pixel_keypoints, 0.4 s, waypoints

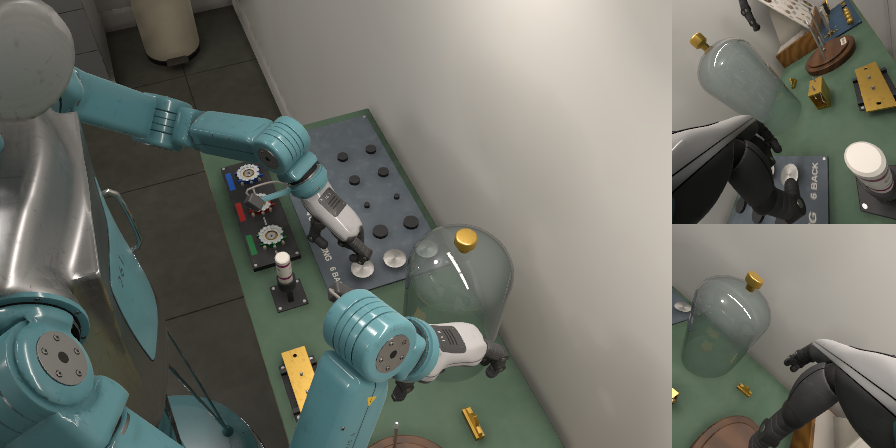R 132 187 792, 4 63 77, 94 -28 18, 96, tips 15 -12 123, 21 106 124, 4 106 125. L 5 52 1100, 4 64 77, -86 -38 35, 27, tips 16 -17 107, 16 -75 107, 6 -44 74. Base. Camera 955, -4 -63 -77

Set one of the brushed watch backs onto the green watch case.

R617653500 L524491537513548533534563535t501500499i500499500m500500501
